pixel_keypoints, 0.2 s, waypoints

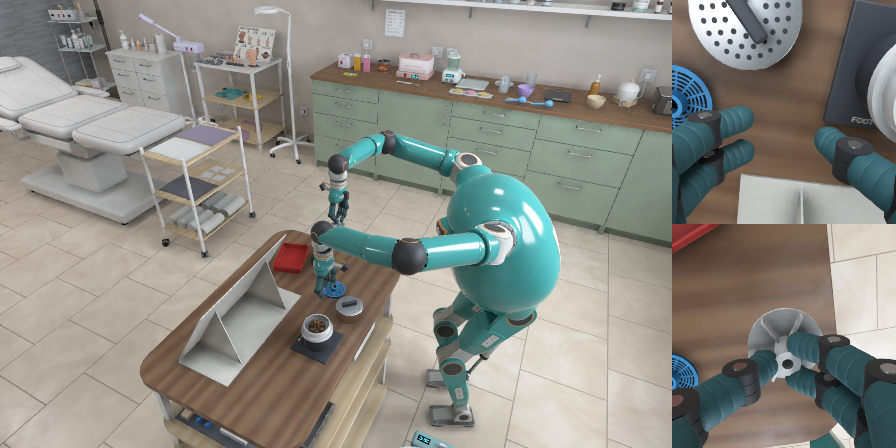R 7 -20 1682, 0 82 58, 57 -48 67, 4, tips 0 -12 145, 12 10 146, -12 8 146. L -36 216 1444, 2 81 58, -37 54 -75, 37, tips 0 28 145, 12 -26 147, -12 -26 147. Base. Camera 1929, -1 -82 -58

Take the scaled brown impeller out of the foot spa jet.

R501451500500492502502490498t500512495i500490496m500491496 L483563466481616465488595471t500501500i500500500m500499500 B500500500
